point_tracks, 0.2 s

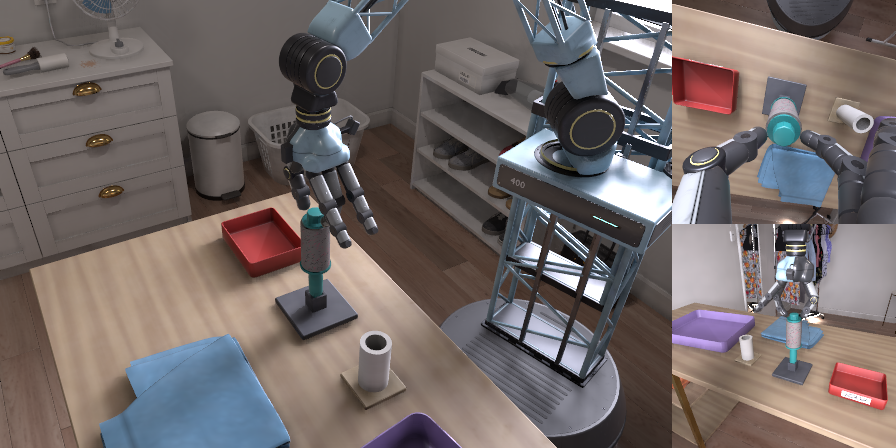R -39 -29 1138, -1 81 59, 63 46 -63, 44, tips 0 -35 176, 30 122 159, 0 33 178, -30 122 160. Camera 907, 1 -81 -59
0: (313.1, 150.0, 1.068)
1: (303.7, 199.5, 1.158)
2: (324.8, 214.8, 1.118)
3: (0.000, -0.035, 0.176)
4: (0.030, 0.122, 0.159)
5: (0.000, 0.033, 0.178)
6: (-0.030, 0.122, 0.160)

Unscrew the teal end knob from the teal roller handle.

0: (312.9, 150.3, 1.067)
1: (309.4, 197.8, 1.163)
2: (318.8, 216.9, 1.114)
4: (0.030, 0.125, 0.156)
5: (0.000, 0.032, 0.178)
6: (-0.030, 0.125, 0.156)
